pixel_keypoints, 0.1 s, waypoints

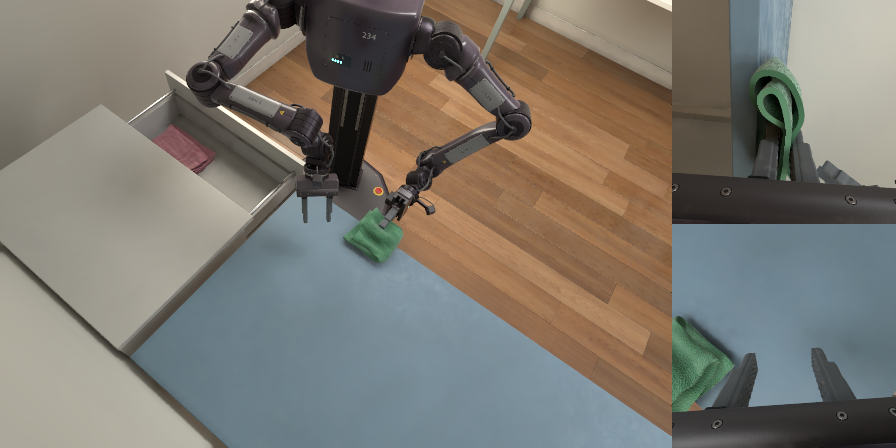R -53 -18 1203, -2 89 46, -99 5 -13, 53. L 142 6 1312, -60 70 -39, 6 -44 -89, 10. Base. Camera 1940, 9 -48 -87

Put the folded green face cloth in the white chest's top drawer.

R463413512476473509450474509 L569456474545496486545501480 B500500500
